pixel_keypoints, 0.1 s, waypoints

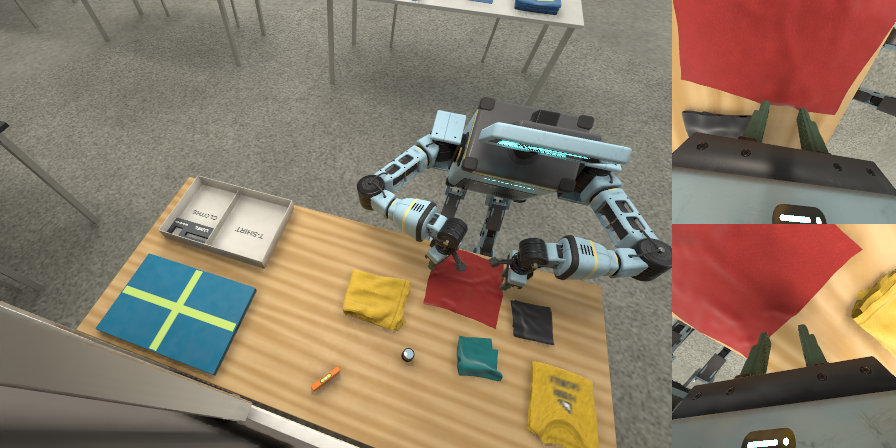R 356 138 1175, 3 54 84, -82 50 -29, 40. L 582 197 1148, 3 54 84, 33 -80 50, 39. Base. Camera 1136, -2 -54 -84

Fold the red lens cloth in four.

R607535505604552506594568503 L680564502666575502665598501 B500500500
